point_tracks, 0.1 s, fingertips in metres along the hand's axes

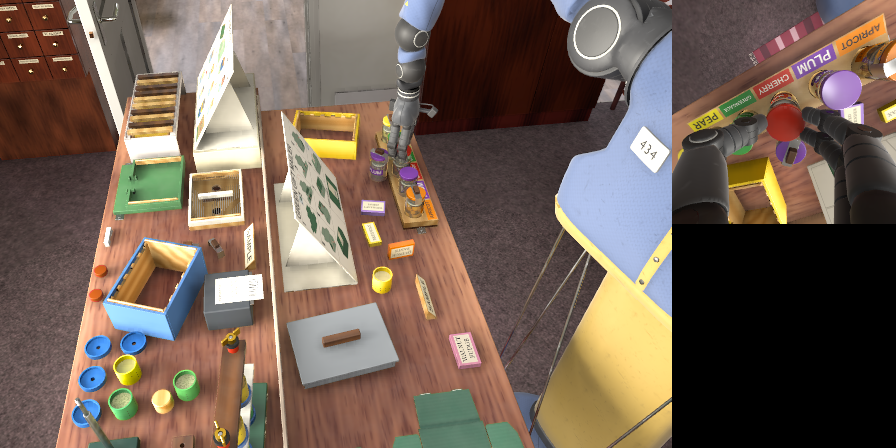R 198 -227 1687, 1 69 72, -39 66 -63, 42, tips 0 -33 176, 15 32 178, -15 32 178. Base. Camera 1956, 0 -70 -72
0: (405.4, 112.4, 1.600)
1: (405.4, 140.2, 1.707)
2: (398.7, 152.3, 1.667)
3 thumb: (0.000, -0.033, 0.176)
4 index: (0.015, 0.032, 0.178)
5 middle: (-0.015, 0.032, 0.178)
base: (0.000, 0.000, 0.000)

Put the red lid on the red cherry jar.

0: (405.5, 116.6, 1.610)
1: (404.7, 145.3, 1.712)
2: (399.6, 154.7, 1.682)
3 thumb: (0.000, -0.007, 0.166)
4 index: (0.015, 0.011, 0.172)
5 middle: (-0.015, 0.010, 0.171)
